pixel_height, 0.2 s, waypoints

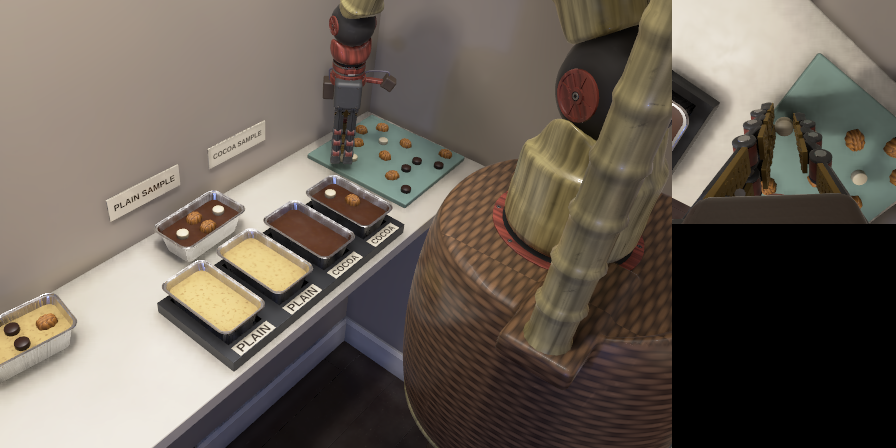R 62 743 1134, 0 100 0, -1 0 100, 20. Base. Camera 796, 4 64 77, 100 -7 0

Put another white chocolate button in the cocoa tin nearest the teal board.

R344141085500507500498 B500500500
